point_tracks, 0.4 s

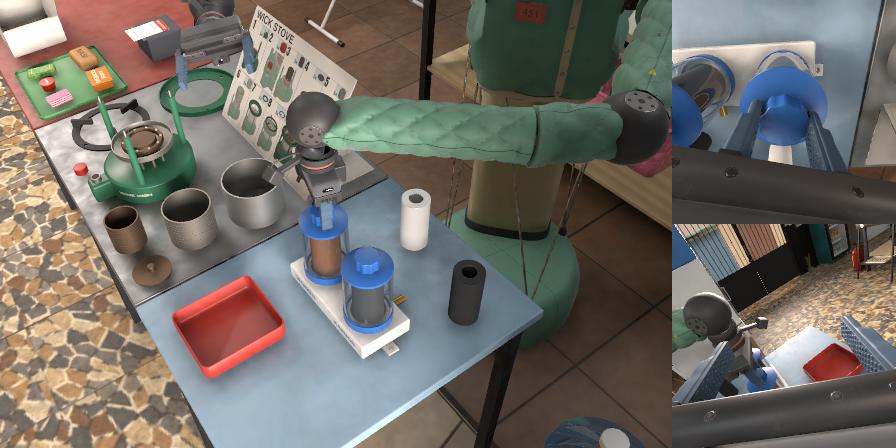R -211 -263 1114, 15 80 -59, -97 24 8, 110. L -25 -20 1152, 5 69 72, -31 -67 67, 43. Base. Camera 1002, -5 -70 -72
0: (212.2, 30.5, 1.184)
1: (250.2, 63.5, 1.109)
2: (179.4, 82.3, 1.119)
10: (316.6, 161.6, 1.065)
11: (316.2, 200.8, 1.173)
12: (326.3, 223.8, 1.131)
base: (0.000, 0.000, 0.000)

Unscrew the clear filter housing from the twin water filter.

0: (212.1, 30.5, 1.184)
1: (250.0, 63.6, 1.109)
2: (179.2, 82.4, 1.119)
10: (316.5, 162.1, 1.067)
11: (309.2, 207.9, 1.163)
12: (333.2, 217.3, 1.144)
